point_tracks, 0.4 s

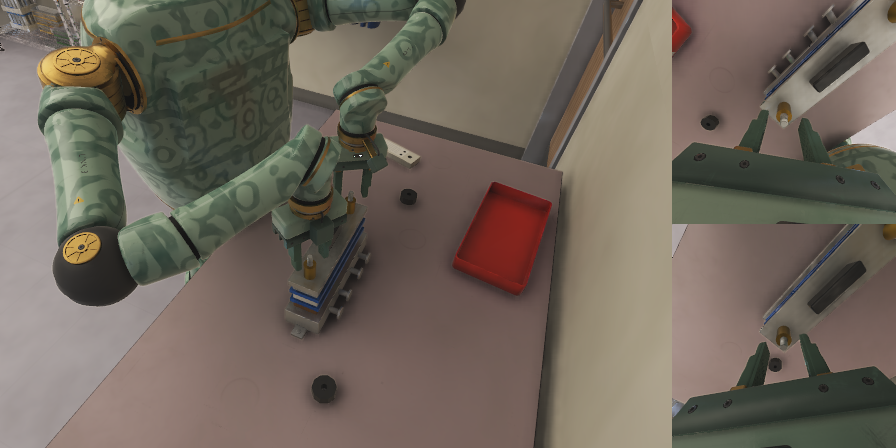R -44 55 737, -4 69 72, 83 -37 41, 43. L 31 -66 860, -4 69 72, -98 10 -15, 43. Base. Camera 752, 5 -70 -72
0: (309.0, 204.6, 0.651)
1: (293.2, 262.7, 0.724)
2: (324.7, 247.8, 0.750)
10: (354.9, 140.7, 0.773)
11: (334.8, 191.6, 0.855)
12: (365.5, 188.9, 0.864)
base: (0.000, 0.000, 0.000)

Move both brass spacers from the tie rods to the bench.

0: (309.1, 220.7, 0.676)
1: (293.9, 275.3, 0.750)
2: (324.4, 260.4, 0.775)
10: (353.8, 155.9, 0.798)
11: (334.2, 203.9, 0.879)
12: (364.1, 201.2, 0.889)
